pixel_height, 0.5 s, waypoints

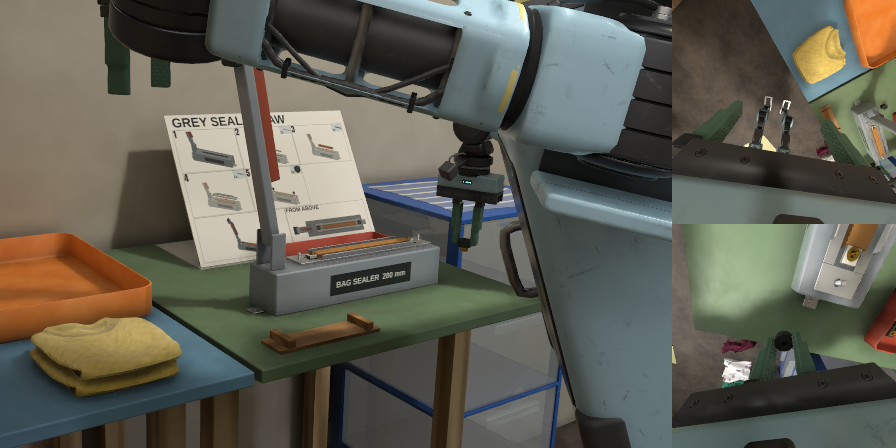R 252 362 1472, -2 100 1, -90 -2 43, 23. L -202 61 883, 0 100 0, 13 0 99, 110. Base. Camera 441, 1 23 97, 100 -4 0

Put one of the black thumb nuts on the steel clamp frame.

R445208134501410499494 L140078380 B500500500
